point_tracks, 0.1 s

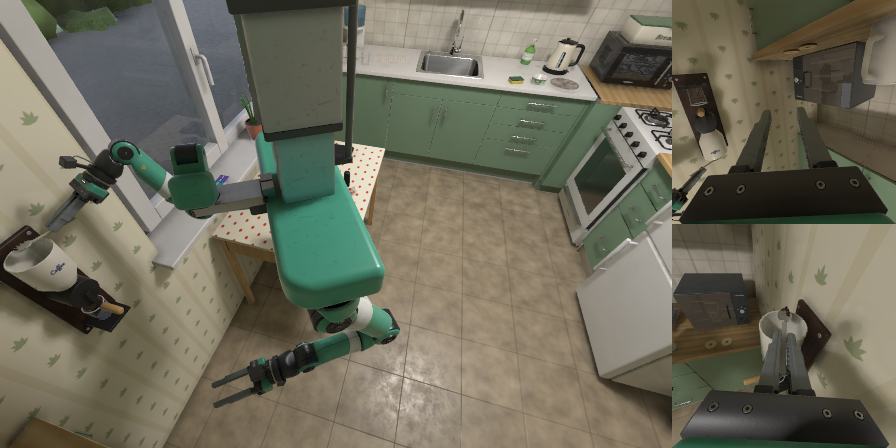R -698 3 742, -57 80 -19, -79 -48 38, 8. L -311 448 791, -93 33 -16, 35 70 -62, 38. Base. Camera 1174, 0 -67 -75
0: (88.3, 186.8, 0.765)
1: (55.3, 227.0, 0.737)
2: (50.5, 221.7, 0.748)
10: (261.2, 374.4, 0.810)
11: (218.2, 404.7, 0.773)
12: (215.9, 381.7, 0.809)
base: (0.000, 0.000, 0.000)

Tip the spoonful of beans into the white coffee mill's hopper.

0: (88.6, 192.9, 0.760)
1: (54.1, 231.2, 0.741)
2: (49.5, 226.2, 0.745)
10: (261.2, 374.4, 0.810)
11: (218.2, 404.7, 0.773)
12: (215.9, 381.6, 0.809)
